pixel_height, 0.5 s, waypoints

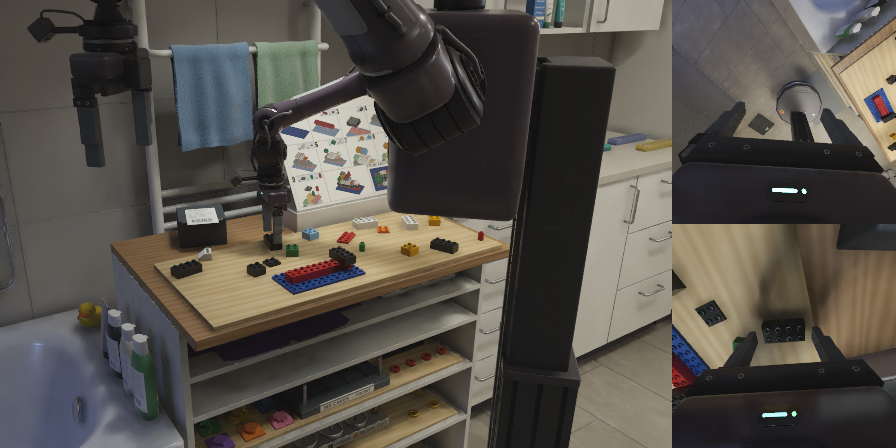R -152 570 1470, 0 100 0, -37 0 93, 78. L -278 194 805, 0 100 0, 21 0 98, 110. Base. Camera 618, 0 35 94, 100 -1 0

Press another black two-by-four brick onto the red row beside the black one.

R272237032500501500500 L120145424 B500500500
